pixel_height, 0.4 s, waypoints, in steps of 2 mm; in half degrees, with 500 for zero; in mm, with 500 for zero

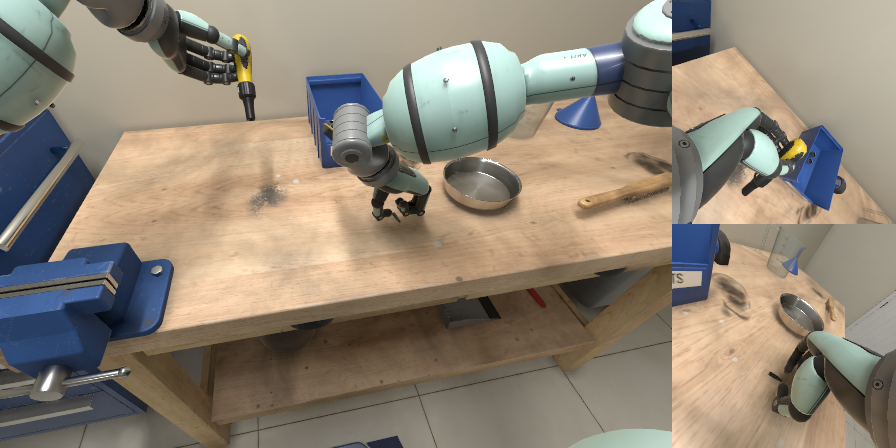R 112 398 424, 0 100 1, 93 0 37, 9, tips 18 30 106, 18 64 108, 6 43 74, -10 40 66. L -156 159 541, 80 40 45, 60 -56 -57, 19, tips 17 -36 125, 23 -72 126, 4 -69 128, -12 -65 122. Camera 1296, 0 70 71, 100 0 0

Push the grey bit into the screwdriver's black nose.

R396218441500500500501t500500500i500500500m500500500r500500499 L236054569500500500485t501472489i499515496m500511496r500500500
